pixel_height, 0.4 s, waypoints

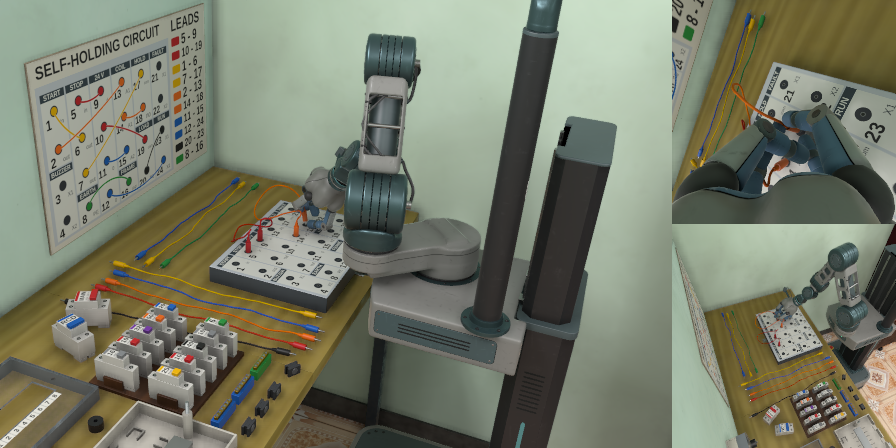R -25 823 1625, -47 72 52, 48 70 -54, 0, tips 0 28 121, 10 0 156, 0 44 157, -10 0 156. Base. Camera 870, 3 47 88, 100 -6 0

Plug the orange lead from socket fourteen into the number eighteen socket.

R307208046494499495500t500500500i484500490m500500500r517500490 B500500500
